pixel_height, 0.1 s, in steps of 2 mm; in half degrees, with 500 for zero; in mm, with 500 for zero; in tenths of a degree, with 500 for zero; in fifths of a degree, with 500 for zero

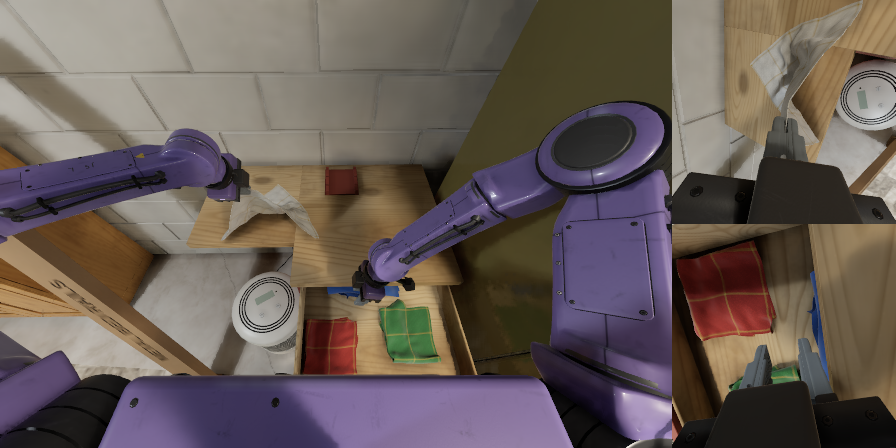R 68 645 210, -23 97 -6, -1 6 100, 32. L -239 420 412, 0 86 51, 0 51 -86, 2. Base. Head 0 54. Camera 1531, 0 81 58, 100 0 0

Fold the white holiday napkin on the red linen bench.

R359294443 L240173580492500501498 E500499
